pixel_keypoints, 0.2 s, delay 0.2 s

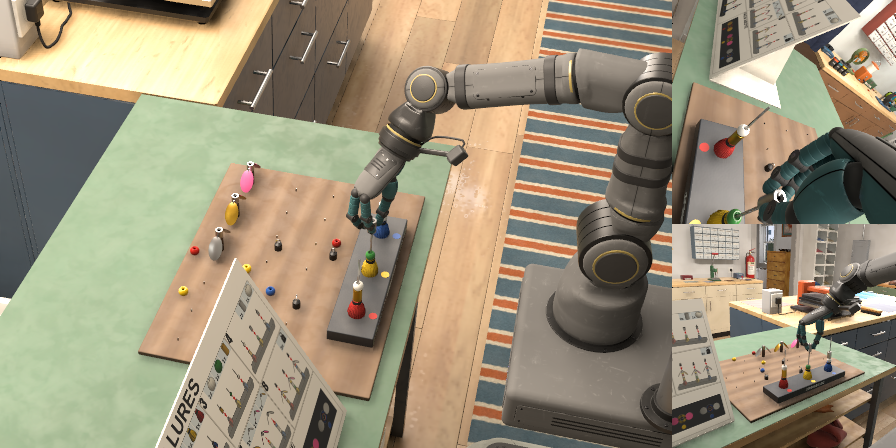R 54 -2 1639, -2 74 67, -80 39 -46, 6, tips 12 29 105, 20 46 106, 5 48 105. Base. Camera 1232, 3 -74 -67

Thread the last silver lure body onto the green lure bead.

R537435518539522516528530518t500502500i500499500m500498499 B500500500
